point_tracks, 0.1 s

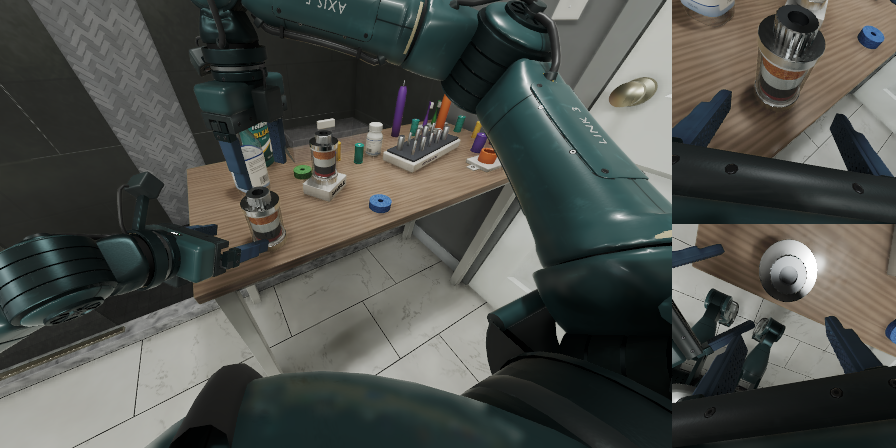R -116 -90 357, 0 74 67, 41 -61 68, 80. L -177 24 392, 31 -11 94, 93 23 -28, 101. Base. Head -23 42. Camera 371, 0 -74 -67
0: (240.8, 77.5, 0.277)
1: (240.1, 181.5, 0.323)
2: (280.2, 153.6, 0.391)
10: (162.6, 253.3, 0.279)
11: (263.1, 245.9, 0.375)
12: (207.2, 228.7, 0.409)
base: (0.000, 0.000, 0.000)
head: (-0.394, 0.732)

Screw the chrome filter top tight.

0: (245.6, 72.1, 0.265)
1: (244.3, 180.8, 0.311)
2: (285.0, 152.3, 0.379)
10: (146.6, 251.3, 0.260)
11: (256.8, 244.2, 0.356)
12: (198.8, 226.4, 0.390)
